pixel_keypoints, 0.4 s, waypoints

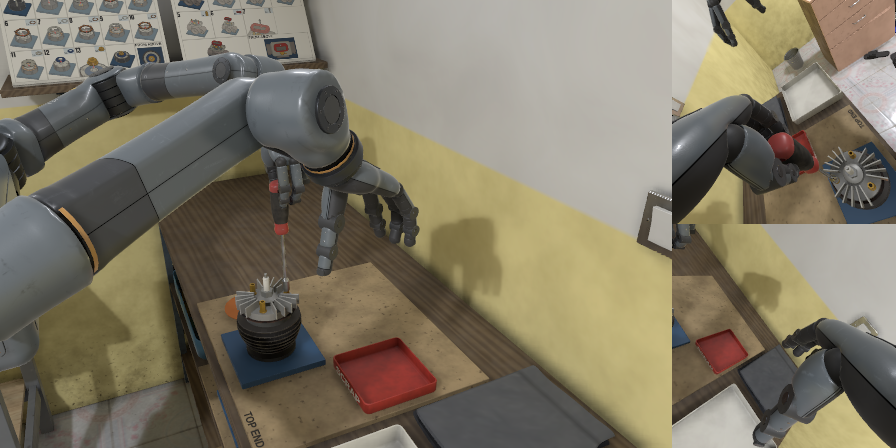R 27 28 683, 1 90 43, 68 -33 66, 96, tips 17 -13 122, 29 106 123, 6 107 125, -18 107 121. L -97 -51 1007, 1 90 44, -50 -38 78, 21, tips 16 -27 123, 25 -67 125, 6 -62 123, -13 -40 64. Base. Camera 738, -2 -90 -43

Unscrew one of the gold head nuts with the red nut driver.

R521396498490561498551511498t500500500i500500500m500500500r500500500 L442361498439456484453459510t502486497i499510498m500504499r500500495 B500500499
